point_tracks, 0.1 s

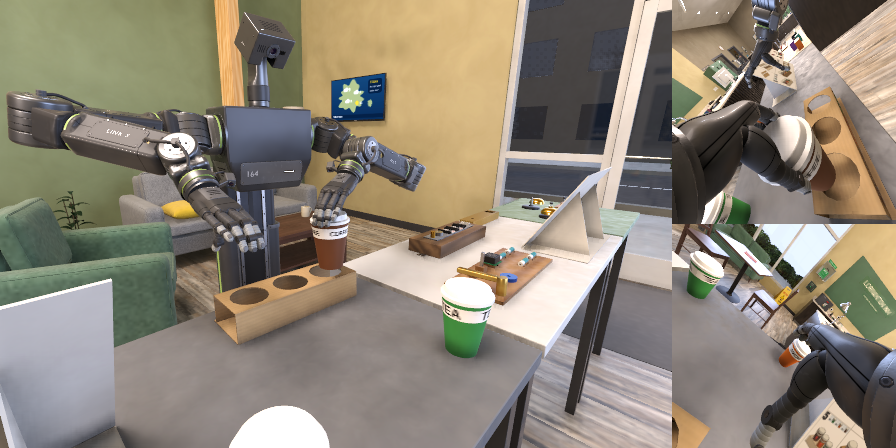R -162 48 553, 18 98 8, 69 -8 -72, 81, tips 13 -31 89, 18 110 90, 3 110 91, -11 111 88, -26 105 70. L -17 -6 782, -13 99 10, 47 -3 88, 81, tips 12 8 104, 18 -90 104, 3 -89 105, -11 -86 102, -23 -83 88. Base. Camera 387, 0 -97 -26
0: (219.9, 179.2, 0.544)
1: (221.2, 252.8, 0.589)
2: (251.4, 252.0, 0.517)
3: (0.013, -0.031, 0.089)
4: (0.018, 0.110, 0.090)
5: (0.003, 0.110, 0.091)
6: (-0.011, 0.111, 0.088)
7: (-0.026, 0.105, 0.070)
10: (334.2, 167.9, 0.769)
11: (337.8, 219.9, 0.826)
12: (316.2, 221.0, 0.738)
13: (0.012, 0.008, 0.104)
14: (0.018, -0.090, 0.104)
15: (0.003, -0.089, 0.105)
16: (-0.011, -0.086, 0.102)
17: (-0.023, -0.083, 0.088)
base: (0.000, 0.000, 0.000)

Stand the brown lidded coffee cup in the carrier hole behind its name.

0: (220.0, 179.2, 0.544)
1: (221.3, 252.8, 0.589)
2: (251.5, 252.0, 0.517)
5: (0.003, 0.110, 0.090)
10: (328.7, 167.6, 0.781)
11: (331.5, 218.8, 0.834)
12: (311.7, 219.8, 0.754)
13: (0.012, -0.024, 0.106)
14: (0.016, -0.069, 0.108)
15: (0.004, -0.077, 0.106)
16: (-0.008, -0.076, 0.104)
17: (-0.023, -0.084, 0.088)
